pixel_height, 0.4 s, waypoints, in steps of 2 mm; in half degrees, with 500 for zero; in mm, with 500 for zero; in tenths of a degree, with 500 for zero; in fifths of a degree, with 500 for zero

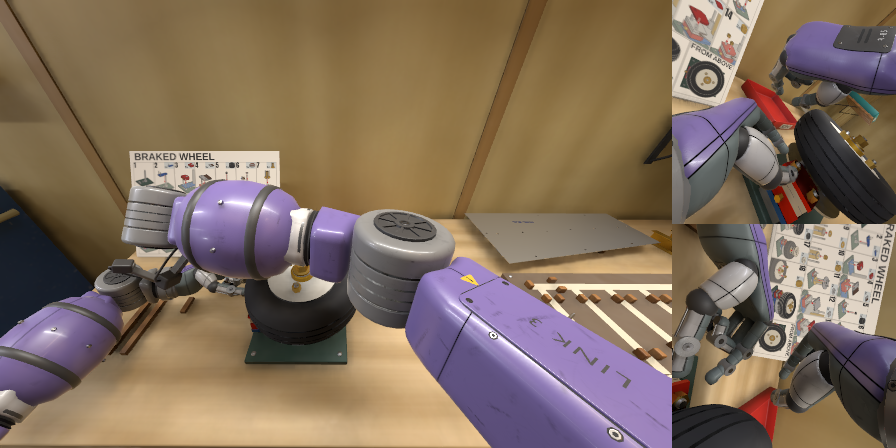R -163 308 385, 66 64 40, -63 18 75, 8, tips 15 31 124, 15 63 125, 7 43 74, -10 41 66. L -181 360 308, 91 17 -37, -38 0 -93, 9, tips 15 -30 124, 15 -64 125, 7 -43 74, -10 -40 66. Base. Head 0 34. Camera 1271, 0 57 83, 100 0 0

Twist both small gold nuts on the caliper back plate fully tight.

R261240482500500500501t500500500i500500500m500500500r500500499 L252283455500514500499t500500500i500501500m499500500r500499500 B500500500
